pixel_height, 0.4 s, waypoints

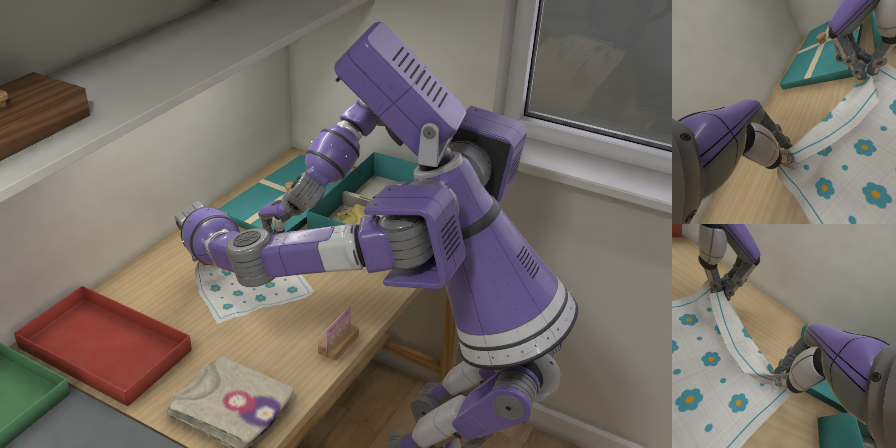R -167 1215 1753, -2 100 6, -78 -5 62, 0, tips 15 39 124, 21 51 126, 4 51 126, -12 47 121. L -333 1215 1676, -2 100 6, 16 6 -98, 0, tips 15 -37 125, 22 -49 125, 3 -45 125, -13 -47 122. Base. Camera 1281, 0 55 83, 100 0 0

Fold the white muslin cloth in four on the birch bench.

R271239057501500501500t505532484i498480491m501489494r500500500 L203257057500499501500t504465482i496520490m503508495
